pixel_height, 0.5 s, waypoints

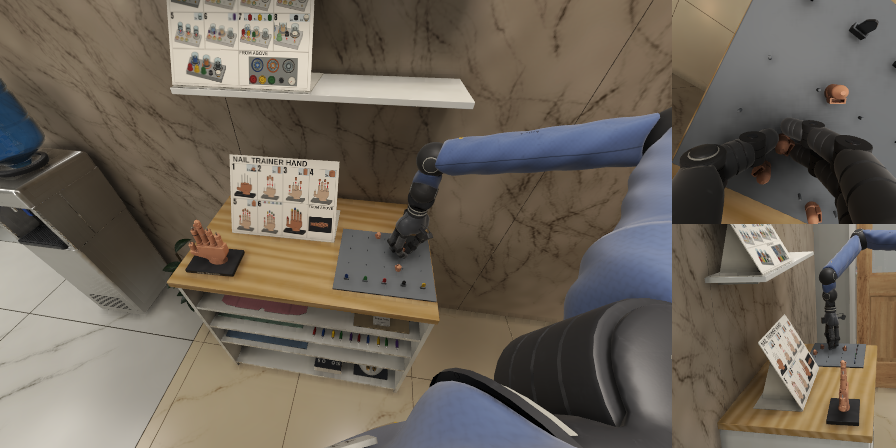R 240 714 612, -4 100 -1, -94 -4 -35, 6, tips 0 -17 176, 15 6 177, -15 17 178. Head -26 43. Camera 746, 0 69 72, 100 0 0

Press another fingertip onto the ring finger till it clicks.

R404248039500500500494t500508497i500494498m500492497 E501500
